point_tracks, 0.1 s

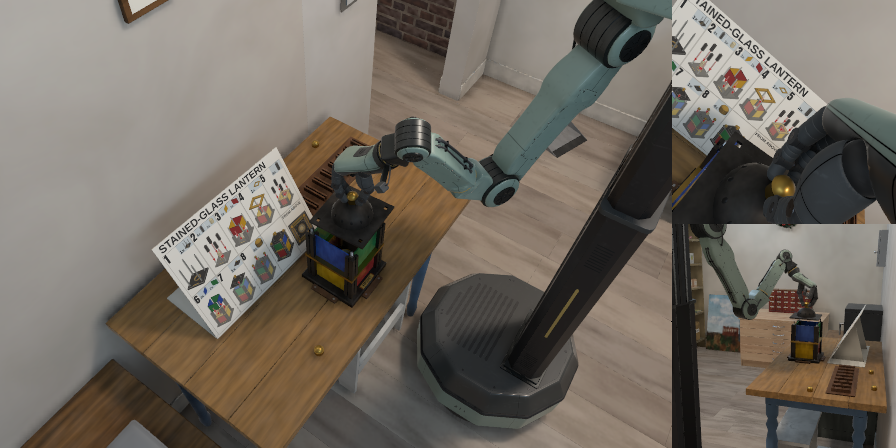R 38 -66 1294, 0 61 79, -84 -43 33, 15, tips 20 37 148, 31 70 150, 7 71 150, -13 52 67. Base. Camera 1285, 1 -61 -79
0: (352.4, 159.4, 1.199)
1: (357.5, 198.2, 1.288)
2: (345.0, 192.1, 1.300)
3: (0.020, 0.037, 0.148)
4: (0.031, 0.070, 0.150)
5: (0.007, 0.071, 0.150)
6: (-0.013, 0.052, 0.067)
base: (0.000, 0.000, 0.000)

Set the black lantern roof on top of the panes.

0: (347.7, 165.7, 1.197)
1: (349.9, 203.0, 1.289)
2: (342.9, 199.1, 1.296)
3: (0.021, 0.054, 0.143)
4: (0.029, 0.063, 0.147)
5: (0.007, 0.061, 0.146)
